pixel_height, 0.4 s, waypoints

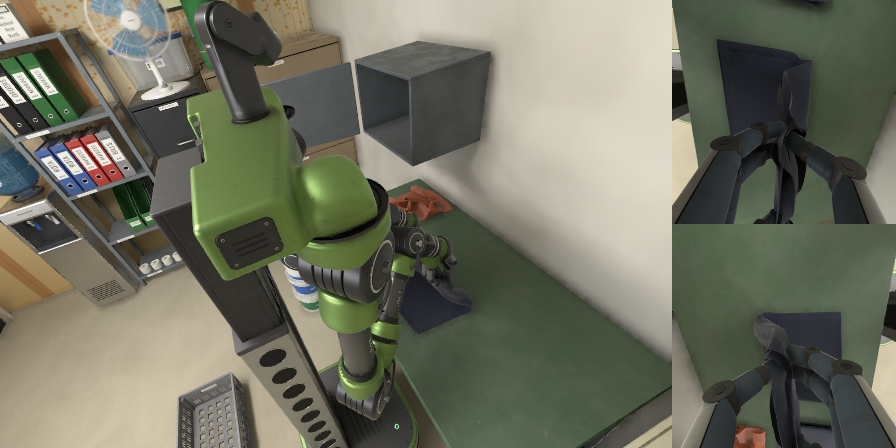R 180 732 589, 18 98 8, -91 20 -37, 0, tips 0 -7 142, 12 10 146, -12 10 146. L 122 732 717, 19 98 8, 91 -20 37, 0, tips 0 9 143, 12 -7 145, -12 -7 145. Base. Camera 935, -12 63 77, 98 18 0

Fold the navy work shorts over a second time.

R429291160502500495499t500519489i500482492m500481491 L402262160502500495500t500479488i500518491m500515493 B500500500
